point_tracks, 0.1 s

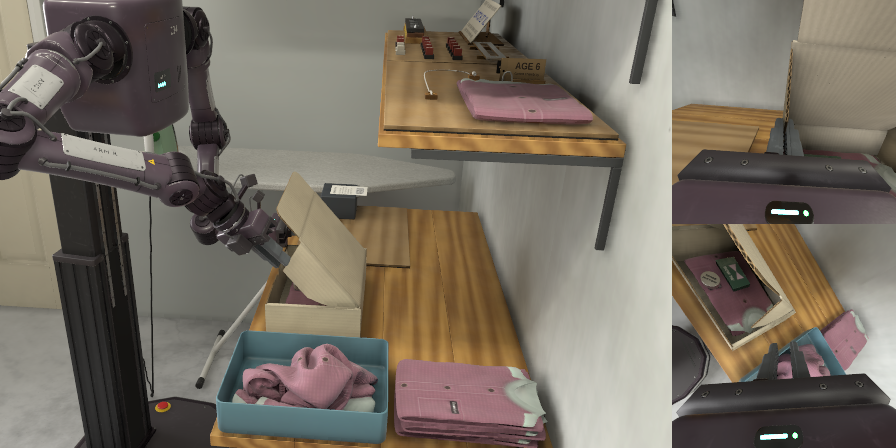R -112 71 1255, 62 61 49, 73 -20 -66, 16. L -49 15 1593, 100 2 -9, -9 41 -91, 2. Base. Camera 798, 2 -91 -41
0: (236.6, 221.8, 1.196)
1: (272.5, 260.4, 1.267)
2: (284.7, 257.4, 1.243)
10: (268.5, 228.0, 1.604)
11: (315.0, 230.8, 1.583)
12: (316.0, 227.1, 1.604)
base: (0.000, 0.000, 0.000)

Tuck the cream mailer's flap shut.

0: (246.3, 213.3, 1.187)
1: (272.9, 257.9, 1.262)
2: (293.3, 252.9, 1.232)
10: (268.4, 228.3, 1.604)
11: (315.0, 230.4, 1.584)
12: (315.9, 227.1, 1.603)
